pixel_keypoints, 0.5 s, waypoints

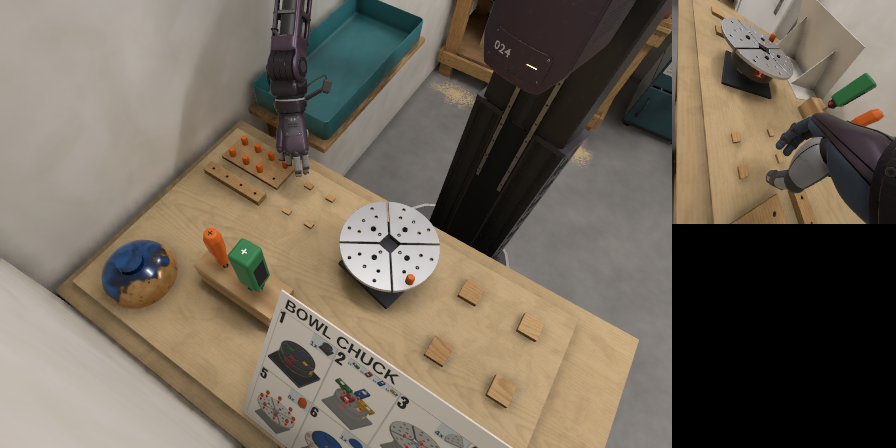R -75 -132 946, -1 52 86, 9 85 -51, 28, tips 12 19 105, 20 59 105, 5 60 105, -8 34 55, -18 33 50. Base. Camera 854, 2 -51 -86

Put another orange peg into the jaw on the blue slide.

R442337572447381564447405566t500500499i500500500m500500500l501499501 B500500500
